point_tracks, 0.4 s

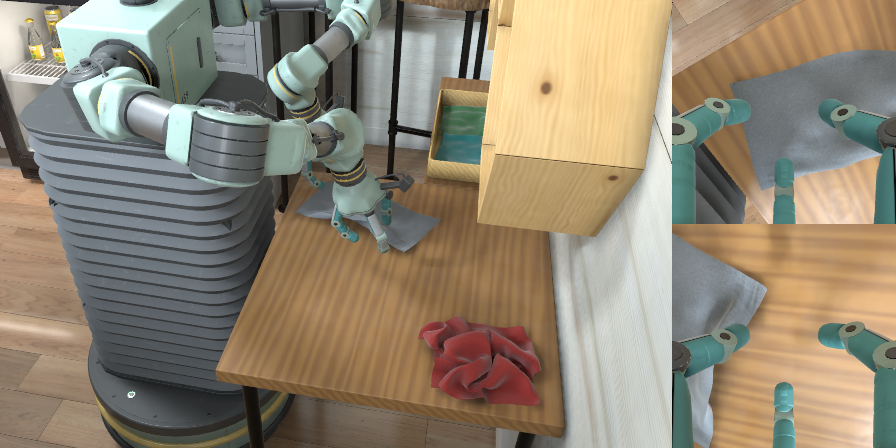R 71 18 1234, 30 68 67, -60 68 -42, 62, tips 0 -39 147, 34 19 147, -33 19 147. L -10 -114 1403, 30 68 67, 94 -10 -32, 62, tips 0 39 147, 33 -19 147, -34 -19 147. Base. Camera 846, 0 -79 -62
0: (355.0, 186.6, 1.153)
1: (385.4, 217.6, 1.251)
2: (360.3, 247.8, 1.216)
3: (0.000, -0.039, 0.147)
4: (0.034, 0.019, 0.147)
5: (-0.033, 0.019, 0.147)
10: (311.9, 125.5, 1.322)
11: (348.5, 167.1, 1.389)
12: (312.2, 171.9, 1.416)
13: (0.000, 0.039, 0.147)
14: (0.033, -0.019, 0.147)
15: (-0.034, -0.019, 0.147)
base: (0.000, 0.000, 0.000)

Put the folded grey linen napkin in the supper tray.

0: (346.2, 176.2, 1.175)
1: (377.9, 214.8, 1.263)
2: (342.2, 238.8, 1.234)
3: (0.000, -0.041, 0.147)
4: (0.036, 0.021, 0.147)
5: (-0.036, 0.020, 0.147)
10: (334.1, 118.6, 1.339)
11: (365.6, 167.5, 1.393)
12: (329.1, 165.1, 1.432)
13: (0.000, 0.042, 0.147)
14: (0.036, -0.020, 0.147)
15: (-0.036, -0.020, 0.147)
